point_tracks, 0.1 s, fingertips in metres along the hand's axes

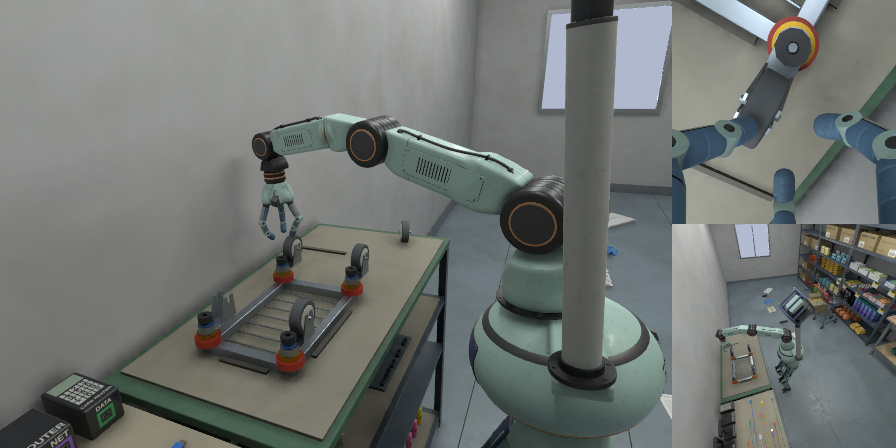R -153 23 1299, 10 94 32, -89 -6 45, 49, tips 0 -30 144, 29 17 146, -29 17 146. Base. Camera 607, -4 -94 -34
0: (276.0, 190.6, 1.261)
1: (292.0, 231.7, 1.283)
2: (272.0, 230.1, 1.314)
3 thumb: (0.000, -0.030, 0.144)
4 index: (0.029, 0.017, 0.146)
5 middle: (-0.029, 0.017, 0.146)
base: (0.000, 0.000, 0.000)

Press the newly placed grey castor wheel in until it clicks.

0: (276.1, 195.7, 1.267)
1: (292.1, 236.9, 1.289)
2: (270.3, 234.5, 1.323)
3 thumb: (0.000, -0.038, 0.149)
5 middle: (-0.029, 0.018, 0.146)
